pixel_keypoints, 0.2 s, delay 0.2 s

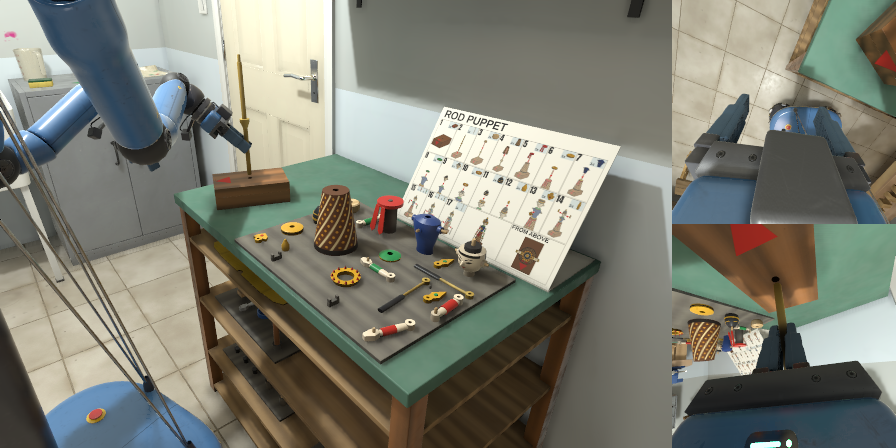R -245 -211 1225, 72 59 37, -9 -45 89, 11. L -530 -172 1247, 16 78 61, 77 28 -57, 94. Base. Camera 520, 0 -89 -45

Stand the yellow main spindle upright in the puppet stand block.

R374344502409391507410388499 L288346500 B500500500
